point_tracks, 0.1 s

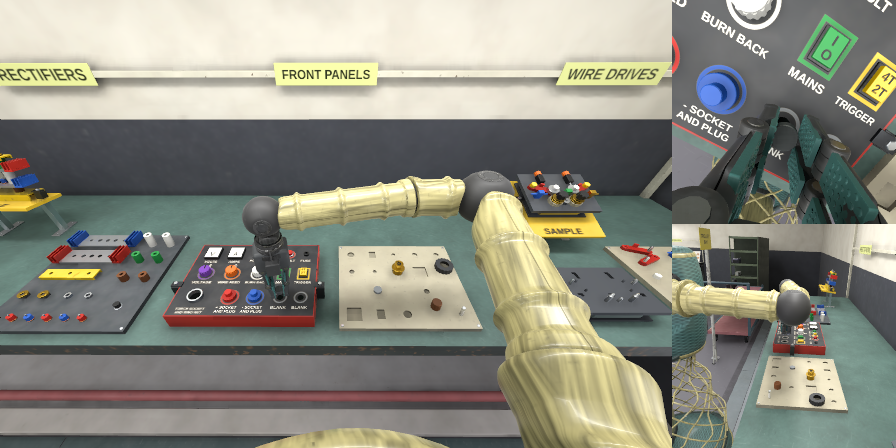R -154 166 702, 0 79 62, 97 -16 20, 21. Base. Head -12 38. Camera 1459, 0 -79 -61
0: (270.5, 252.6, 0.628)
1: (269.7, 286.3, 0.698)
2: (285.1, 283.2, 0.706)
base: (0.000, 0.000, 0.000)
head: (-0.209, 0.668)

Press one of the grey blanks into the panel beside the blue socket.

0: (270.7, 256.2, 0.633)
1: (273.3, 288.6, 0.704)
2: (281.2, 287.0, 0.709)
head: (-0.208, 0.668)
